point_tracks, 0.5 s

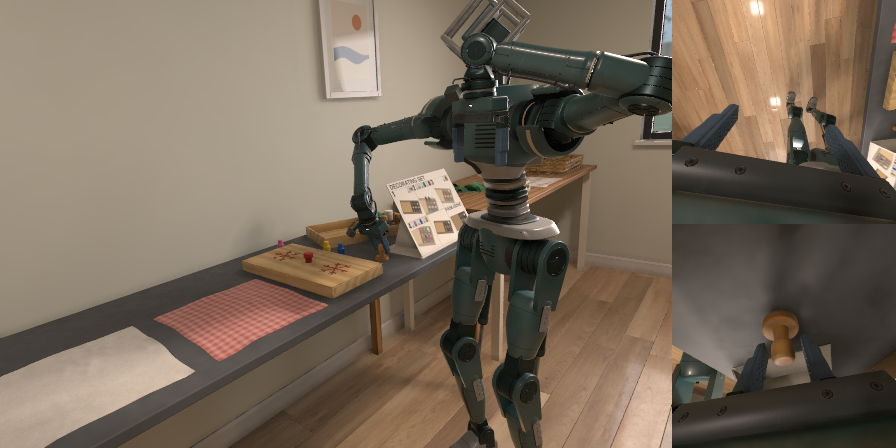R 168 88 1599, 39 78 48, -65 -14 74, 42. L 295 -136 902, 7 97 25, -42 -20 89, 110. Base. Camera 1336, -8 -97 -25
0: (369.4, 221.4, 1.541)
1: (387.1, 248.6, 1.576)
2: (374.7, 245.6, 1.622)
10: (478.1, 97.1, 0.872)
11: (456.7, 155.5, 0.960)
12: (501.6, 159.4, 0.844)
base: (0.000, 0.000, 0.000)

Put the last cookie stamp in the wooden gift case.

0: (369.4, 221.4, 1.541)
1: (386.0, 248.4, 1.580)
2: (375.9, 245.9, 1.618)
10: (478.1, 97.3, 0.872)
11: (456.7, 155.6, 0.960)
12: (501.5, 159.5, 0.845)
